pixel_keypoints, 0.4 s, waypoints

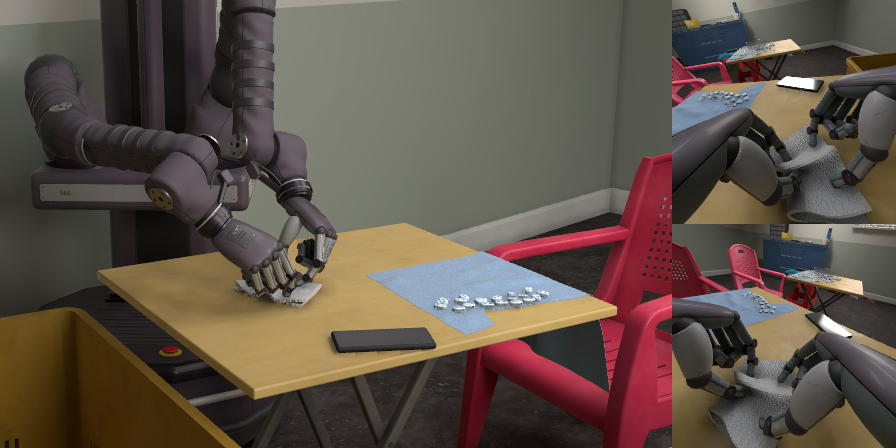R -102 108 1875, 26 75 61, 84 14 -53, 32, tips 17 1 140, 15 62 141, 7 35 80, -9 32 70, -22 32 62. L -72 98 1921, -25 96 -12, -83 -15 53, 3, tips 19 -25 138, 17 -51 135, 7 -35 72, -9 -34 63, -23 -33 57. Camera 613, 1 -97 -26

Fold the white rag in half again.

R417521501427596501449603502t499499500i500492500m500500500r500500500l500500499 L475488501454586500462590502t499476493i502521494m500499494r500498495l500498495
